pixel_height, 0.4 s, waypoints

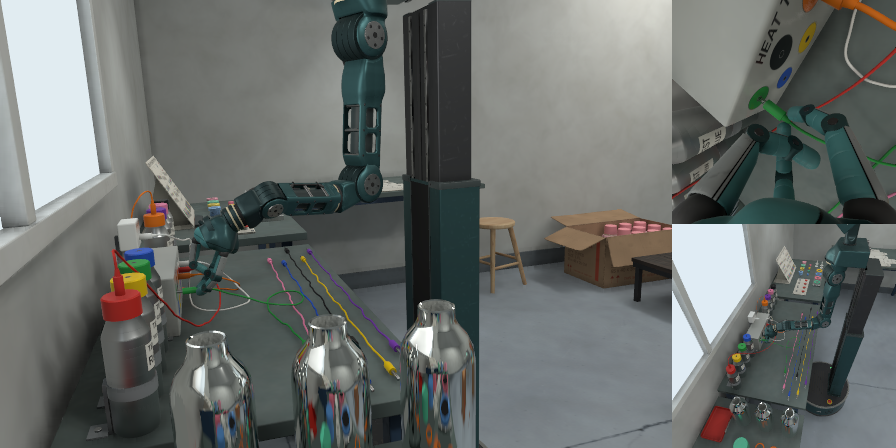R -317 351 1127, -44 89 -11, 86 45 22, 22, tips 0 30 107, 12 7 153, -12 7 153. Base. Camera 447, -1 20 98, 100 5 0

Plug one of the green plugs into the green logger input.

R197285096500500500480t500500500i482490491m518490492 B500500500
